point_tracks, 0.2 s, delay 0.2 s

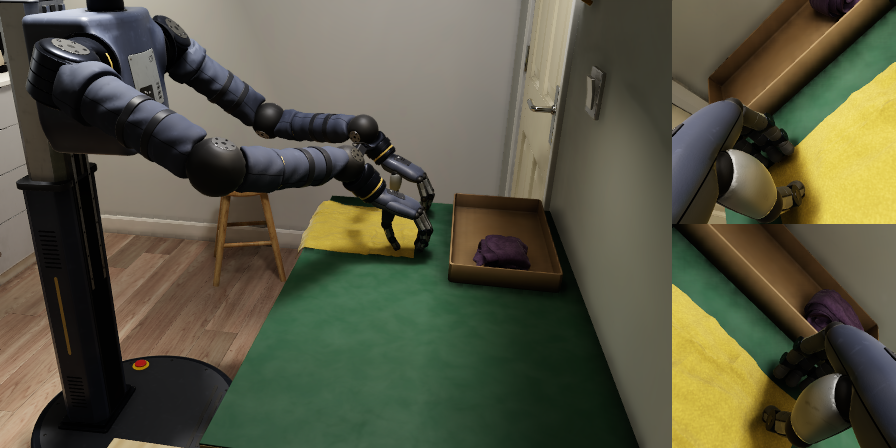R 149 40 1300, 13 91 38, 99 -12 -5, 28, tips 15 26 124, 21 70 125, 4 69 125, -12 70 122, -28 72 109. L 180 -34 1478, 12 93 34, -93 -1 36, 27, tips 15 -27 124, 21 -69 125, 4 -70 125, -12 -70 121, -28 -72 109. Base. Camera 1360, 1 -92 -39
0: (400.6, 188.8, 1.254)
1: (394.3, 243.6, 1.301)
2: (417.2, 240.8, 1.299)
3: (0.015, 0.026, 0.124)
4: (0.021, 0.070, 0.125)
5: (0.004, 0.069, 0.125)
6: (-0.012, 0.070, 0.122)
7: (-0.028, 0.072, 0.109)
10: (406.1, 160.2, 1.437)
11: (400.5, 208.7, 1.487)
12: (419.9, 208.7, 1.470)
13: (0.015, -0.027, 0.124)
14: (0.021, -0.069, 0.125)
15: (0.004, -0.070, 0.125)
16: (-0.012, -0.070, 0.121)
17: (-0.028, -0.072, 0.109)
base: (0.000, 0.000, 0.000)

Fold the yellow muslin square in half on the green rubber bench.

0: (405.1, 190.8, 1.254)
1: (398.3, 245.5, 1.301)
2: (422.0, 242.6, 1.299)
3: (0.014, 0.025, 0.125)
5: (0.004, 0.068, 0.125)
6: (-0.013, 0.070, 0.122)
10: (409.0, 161.1, 1.438)
11: (403.1, 209.6, 1.487)
12: (422.9, 209.6, 1.470)
13: (0.014, -0.026, 0.124)
14: (0.021, -0.069, 0.126)
15: (0.004, -0.070, 0.126)
16: (-0.012, -0.069, 0.121)
